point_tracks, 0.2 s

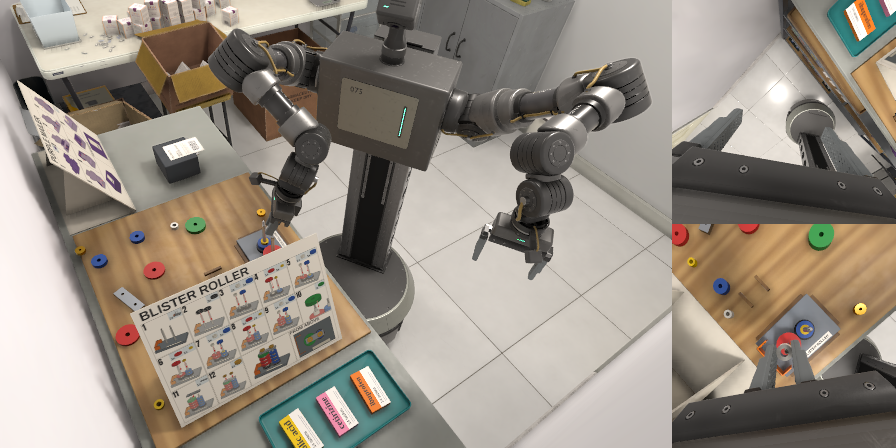R -172 7 1210, -42 62 67, -5 -75 66, 21. L 362 85 998, -8 66 75, -93 -33 19, 110. Base. Camera 1090, 8 -66 -75
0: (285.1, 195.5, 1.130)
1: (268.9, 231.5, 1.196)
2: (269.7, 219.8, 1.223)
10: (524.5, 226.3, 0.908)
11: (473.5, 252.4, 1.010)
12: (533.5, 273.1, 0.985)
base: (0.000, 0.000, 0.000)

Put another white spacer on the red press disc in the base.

0: (286.6, 196.3, 1.133)
1: (270.8, 229.3, 1.206)
2: (271.0, 223.6, 1.220)
10: (524.0, 226.5, 0.907)
11: (473.1, 252.7, 1.010)
12: (533.1, 273.4, 0.984)
